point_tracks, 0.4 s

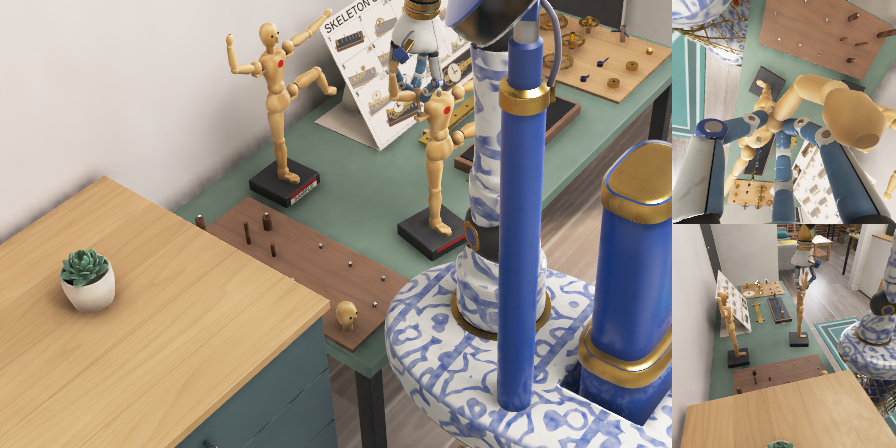R 135 -238 1815, -4 74 67, -60 -55 58, 11, tips 0 -29 146, 6 3 145, -5 2 146. Base. Camera 2121, -8 -75 -65
0: (419.0, 25.7, 1.735)
1: (418.4, 90.1, 1.806)
2: (406.9, 81.6, 1.824)
3: (0.000, -0.029, 0.146)
4: (0.006, 0.003, 0.145)
5: (-0.005, 0.002, 0.146)
base: (0.000, 0.000, 0.000)

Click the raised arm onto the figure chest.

0: (419.6, 29.2, 1.739)
1: (420.4, 94.3, 1.808)
2: (406.5, 84.1, 1.830)
3: (0.000, -0.007, 0.137)
4: (-0.018, -0.011, 0.125)
5: (0.019, -0.011, 0.126)
